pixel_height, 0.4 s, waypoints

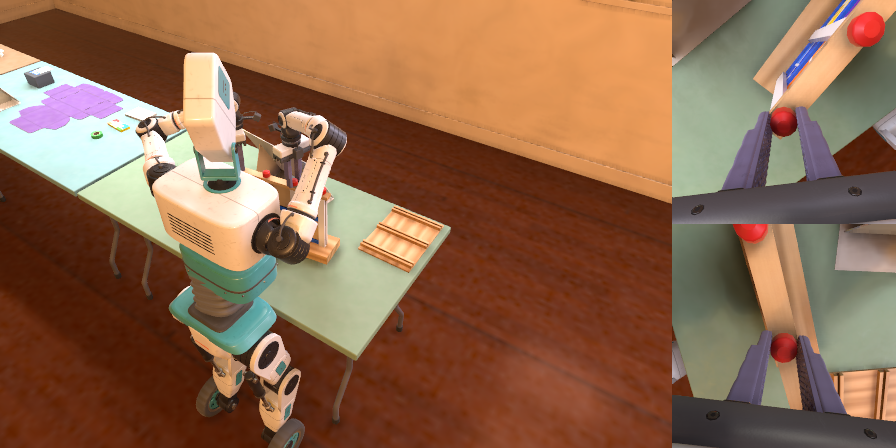R -148 1024 1382, 0 100 0, 74 0 67, 28. L -358 1023 1483, 0 100 -1, 37 -1 -93, 28. Base. Camera 1334, 0 66 75, 100 -1 0

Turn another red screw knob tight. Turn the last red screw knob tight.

R293181310500493500515 L239164311500494500515 B500500500
